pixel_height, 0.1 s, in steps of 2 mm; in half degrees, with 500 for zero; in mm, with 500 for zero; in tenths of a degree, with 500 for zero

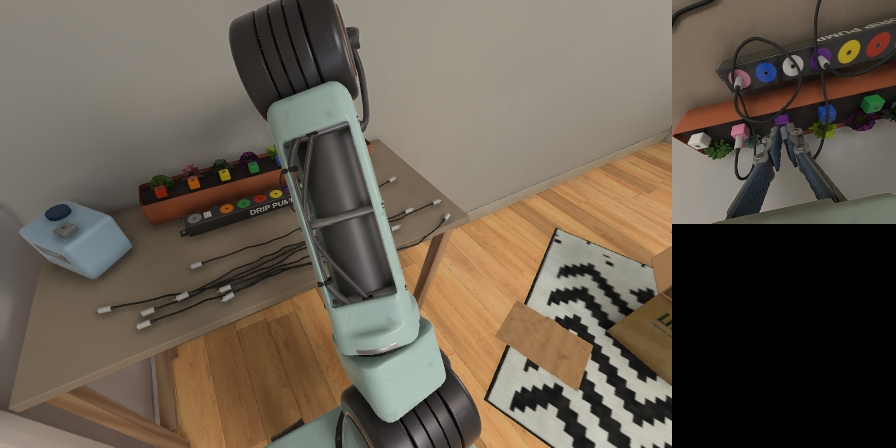R -80 445 752, -25 84 49, -88 2 -48, 11. Base. Camera 1348, 0 71 70, 100 0 0

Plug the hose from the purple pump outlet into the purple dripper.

R307147447501494502489 B500500500
